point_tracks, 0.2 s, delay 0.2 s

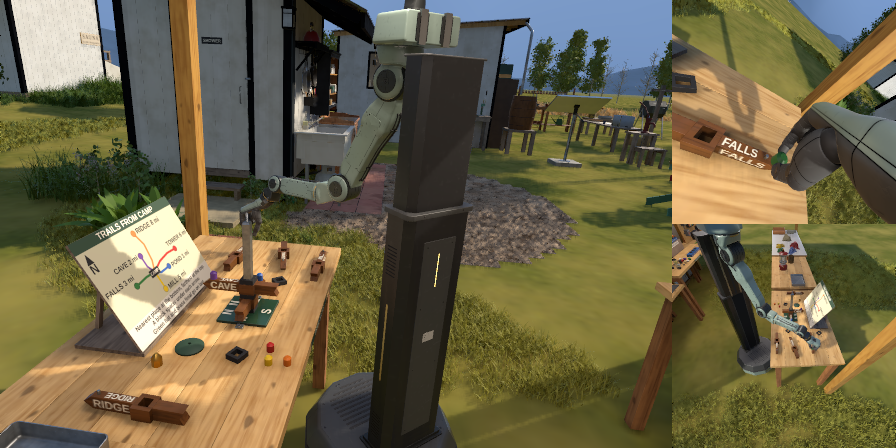R -372 34 1836, -7 94 34, -93 -19 33, 7, tips 20 37 148, 22 72 149, 8 53 76, -13 51 68. Base. Camera 740, 5 -94 -33
0: (249.7, 204.6, 1.795)
1: (252.2, 231.5, 1.832)
2: (246.9, 230.2, 1.840)
3: (0.020, 0.037, 0.148)
4: (0.022, 0.072, 0.149)
5: (0.008, 0.053, 0.076)
6: (-0.013, 0.051, 0.068)
base: (0.000, 0.000, 0.000)

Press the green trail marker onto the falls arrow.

0: (248.2, 204.5, 1.797)
1: (249.9, 231.1, 1.835)
2: (246.0, 230.2, 1.842)
3: (0.022, 0.053, 0.143)
4: (0.024, 0.057, 0.144)
